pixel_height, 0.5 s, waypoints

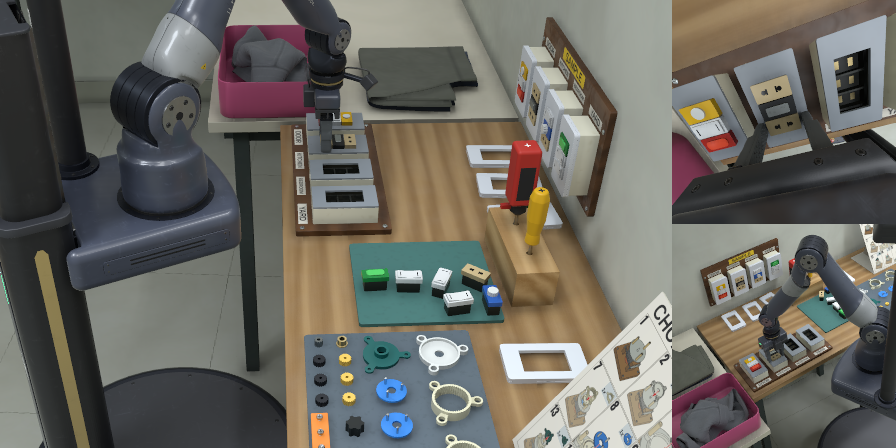R -6 880 1542, -1 100 0, 6 0 -100, 51. Base. Camera 943, 1 58 82, 100 -2 0

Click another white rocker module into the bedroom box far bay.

R325128086500500500499 B500499500
